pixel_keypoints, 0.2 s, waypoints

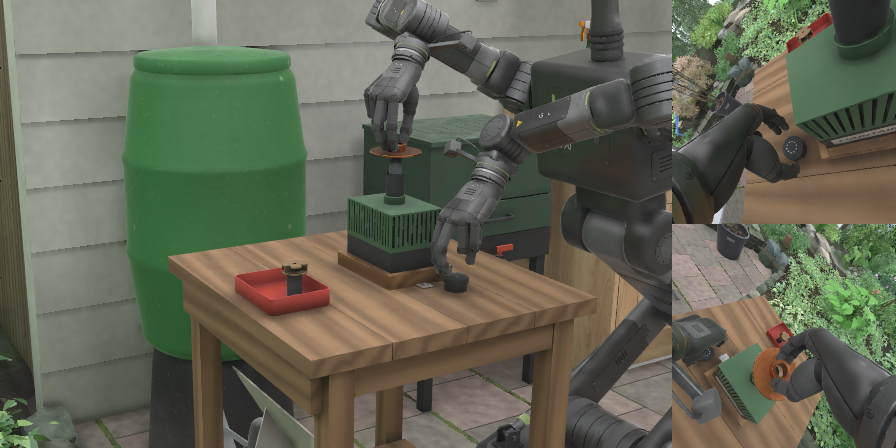R 104 -142 1628, -1 96 27, -58 21 -79, 27, tips 15 26 124, 24 66 125, 6 68 125, -10 42 56, -22 42 50. L 202 63 1585, -1 96 26, 71 -18 68, 56, tips 15 -11 125, 24 -82 126, 6 -82 125, -10 -40 66, -21 -39 59. Base. Camera 519, 1 -97 -26

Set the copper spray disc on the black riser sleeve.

R561275500564377496554381503t502519494i498491498m500490497r500500500l500500500 L622461502632558499607570504t501491499i500503499m500504499r500500500l500500499 B500500500
